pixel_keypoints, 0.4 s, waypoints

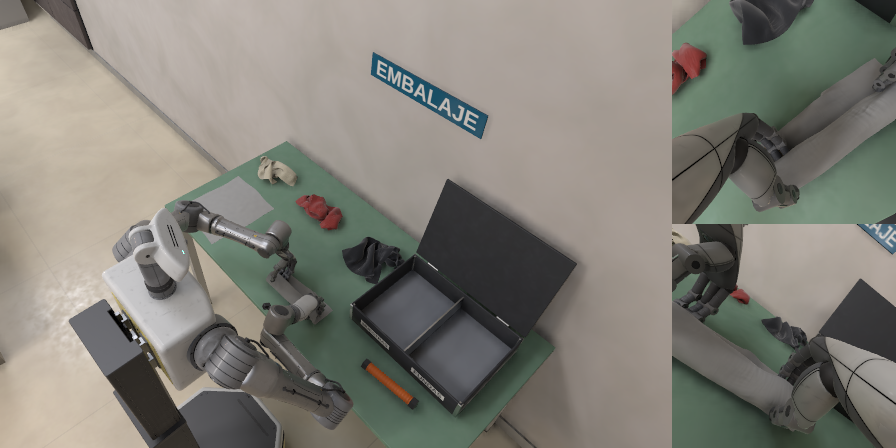R -89 322 1822, 20 46 86, 68 -70 22, 33, tips 14 24 134, 25 72 136, 7 74 136, -12 64 132. L -220 210 1906, -43 84 33, -57 3 -82, 44, tips 14 -21 134, 24 -81 136, 7 -81 136, -11 -81 132. Base. Camera 1603, 2 -67 -75

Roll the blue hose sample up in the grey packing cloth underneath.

R472604504472632500480621501t503525494i498486496m500490496r500500500 L453542493436583499450576502t499505500i500495500m500494500r500494500 B500500500
